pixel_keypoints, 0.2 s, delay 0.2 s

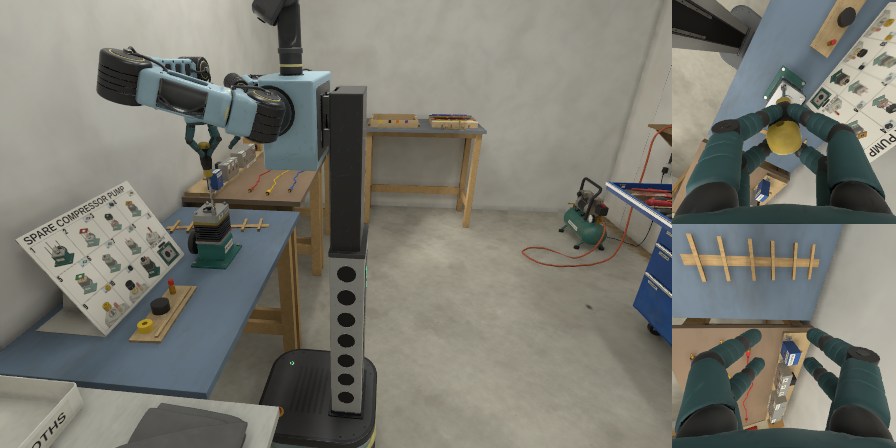R -427 -314 1508, -34 79 51, -94 -27 -21, 46, tips 18 -31 131, 19 31 131, -19 31 131, -19 -31 131. L -382 -213 1156, 1 91 42, -89 19 -41, 4, tips 20 11 130, 19 -9 130, -19 -10 130, -19 7 129. Base. Camera 667, 0 -91 -42

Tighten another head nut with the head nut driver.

R394332500t500500500i500500500m500501500r500499500 L363327499367389506371390492t499487494i500517491m500519490r501484492 B500500500
